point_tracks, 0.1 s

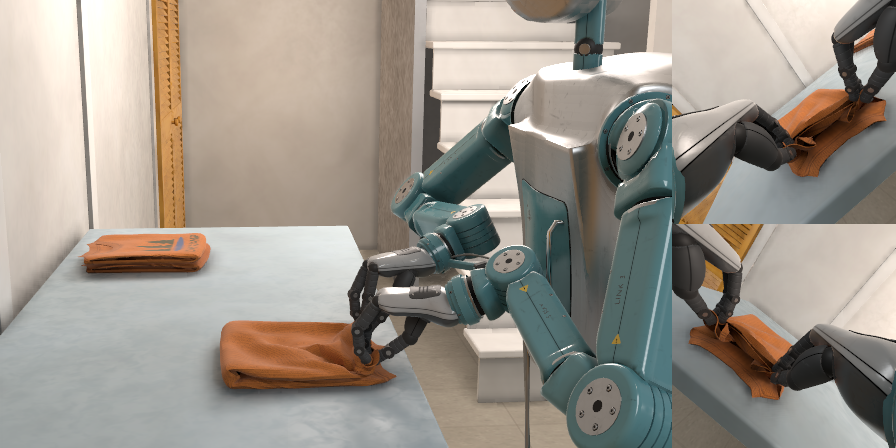R 46 145 1307, -43 90 -4, -86 -42 -29, 0, tips 16 39 125, 21 52 126, 5 50 126. L 50 175 1174, -46 82 35, 88 47 5, 0, tips 15 -40 123, 20 -55 125, 4 -54 124. Base. Camera 1247, 1 -98 -22
0: (399.5, 247.5, 1.311)
1: (371.4, 322.5, 1.309)
2: (360.0, 317.4, 1.304)
3: (0.016, 0.039, 0.125)
4: (0.021, 0.052, 0.126)
5: (0.005, 0.050, 0.126)
10: (415.8, 282.6, 1.131)
11: (378.4, 356.5, 1.174)
12: (365.4, 349.6, 1.173)
13: (0.015, -0.040, 0.123)
14: (0.020, -0.055, 0.125)
15: (0.004, -0.054, 0.124)
base: (0.000, 0.000, 0.000)

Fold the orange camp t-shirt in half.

0: (399.5, 248.1, 1.312)
1: (371.4, 323.1, 1.310)
2: (360.0, 318.0, 1.304)
3: (0.016, 0.056, 0.119)
4: (0.020, 0.041, 0.122)
5: (0.005, 0.045, 0.123)
10: (415.7, 283.0, 1.132)
11: (378.5, 357.0, 1.174)
12: (365.5, 350.2, 1.173)
13: (0.017, -0.048, 0.120)
14: (0.020, -0.048, 0.122)
15: (0.004, -0.053, 0.124)
